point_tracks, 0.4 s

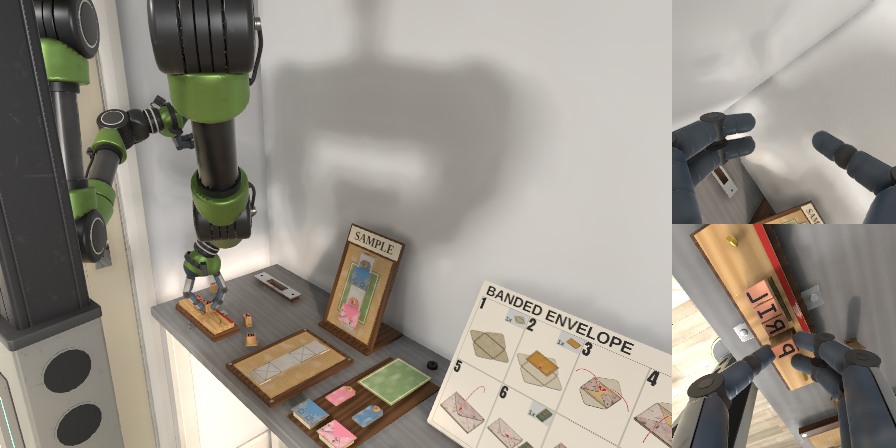R -331 205 1333, 2 93 38, 94 -15 31, 14, tips 0 -16 145, 12 17 147, -12 13 145. L -341 -247 1360, 53 5 84, 70 -60 -40, 48, tips 0 33 129, 12 -32 131, -12 -32 131. Base. Camera 727, 0 -93 -36
0: (201.1, 260.6, 1.287)
1: (199.6, 303.8, 1.327)
2: (213.2, 301.2, 1.338)
3: (0.000, -0.016, 0.145)
4: (0.012, 0.017, 0.147)
5: (-0.012, 0.013, 0.145)
10: (168.4, 118.8, 1.259)
11: (212.9, 120.3, 1.347)
12: (197.6, 137.5, 1.374)
13: (0.000, 0.033, 0.129)
14: (0.012, -0.032, 0.131)
15: (-0.012, -0.032, 0.131)
base: (0.000, 0.000, 0.000)

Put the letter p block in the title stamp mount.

0: (201.6, 261.9, 1.289)
1: (202.6, 304.4, 1.331)
2: (210.5, 302.9, 1.338)
3: (0.000, -0.013, 0.144)
4: (0.012, 0.012, 0.145)
10: (168.4, 118.8, 1.259)
11: (212.9, 120.3, 1.347)
12: (197.6, 137.6, 1.374)
13: (0.000, 0.032, 0.129)
14: (0.012, -0.031, 0.130)
15: (-0.012, -0.031, 0.130)
